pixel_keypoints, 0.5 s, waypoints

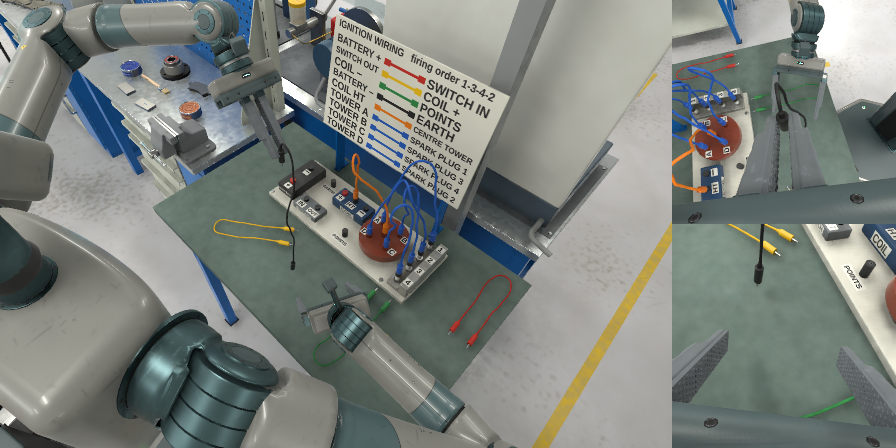R -29 180 1034, -25 -10 96, 94 -27 21, 120. L -118 -149 830, 41 86 31, -77 51 -40, 11. Base. Camera 1005, 1 -61 -80

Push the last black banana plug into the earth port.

R499626500 L422333533446416525454409519 B500500500
